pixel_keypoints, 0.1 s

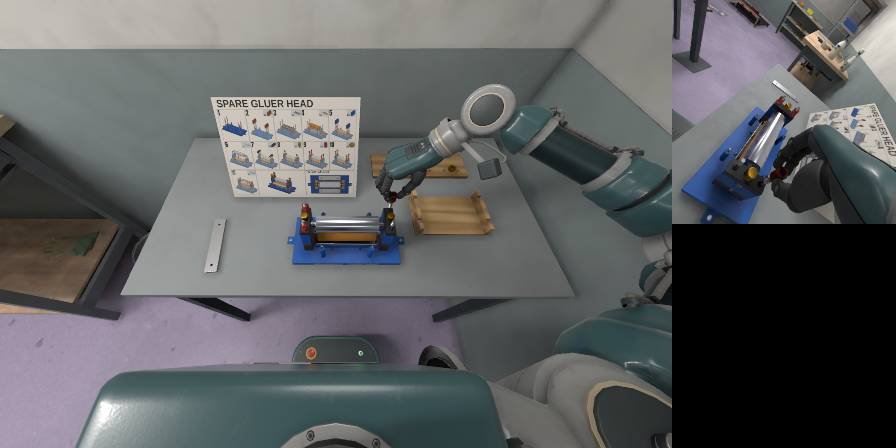R 135 -68 516, -2 51 86, -100 1 -3, 10, tips 15 34 124, 24 60 125, 6 59 125, -10 41 60, -21 40 54. Base. Head 0 60. Camera 603, 0 -50 -86

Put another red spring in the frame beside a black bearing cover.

R573397508562456505553456506t500510497i499496498m500495498r500500499l500501499 B500500500
